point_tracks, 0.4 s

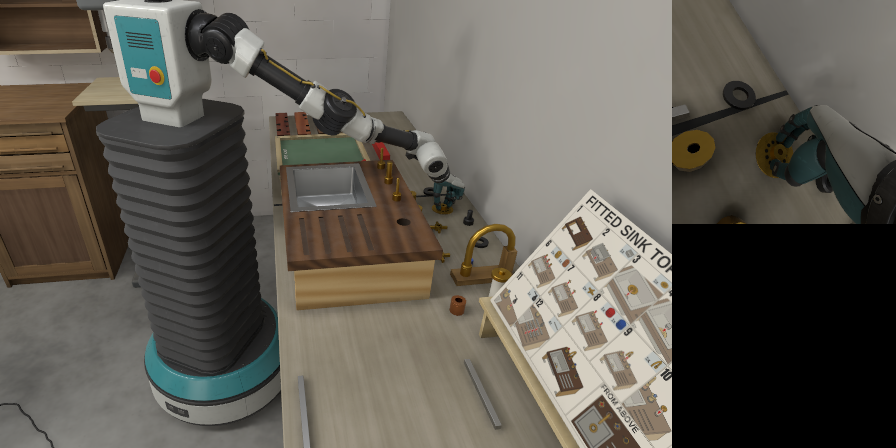R 349 -64 1539, -1 84 54, 79 -32 52, 26, tips 15 26 124, 23 68 125, 6 66 125, -10 40 66, -22 39 60. Base. Camera 786, 1 -84 -54
0: (447.5, 169.8, 1.475)
1: (437.7, 205.4, 1.527)
2: (447.2, 201.1, 1.551)
3: (0.015, 0.026, 0.124)
4: (0.023, 0.068, 0.125)
5: (0.006, 0.066, 0.125)
6: (-0.010, 0.040, 0.066)
7: (-0.022, 0.039, 0.060)
base: (0.000, 0.000, 0.000)

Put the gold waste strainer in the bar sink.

0: (447.5, 169.8, 1.474)
1: (438.8, 204.9, 1.529)
2: (446.1, 201.6, 1.548)
3: (0.015, 0.029, 0.124)
4: (0.023, 0.061, 0.125)
5: (0.006, 0.059, 0.125)
6: (-0.010, 0.041, 0.066)
